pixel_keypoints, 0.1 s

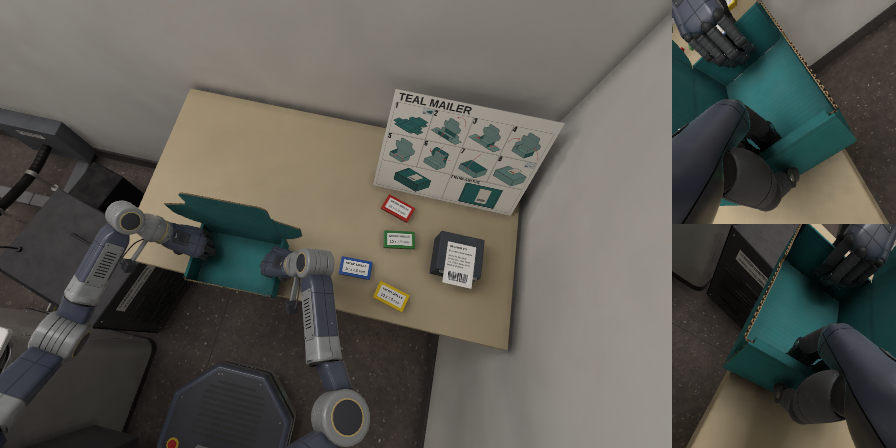R -149 142 1005, 5 34 94, -96 -25 14, 4, tips 16 48 121, 21 66 123, 5 69 123, -12 71 121, -27 73 109. L -383 86 1023, -6 31 95, -98 -21 0, 5, tips 16 -39 122, 18 -56 124, 4 -61 121, -12 -58 120, -28 -62 109. Base. Camera 1883, 0 -32 -95

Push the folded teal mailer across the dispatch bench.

R445554508456570508450568507t505532478i499486496m500497499r500501500l500501500 L362520508372536507377538507t504465480i502523489m500500500r500501500l500501500 B500500500
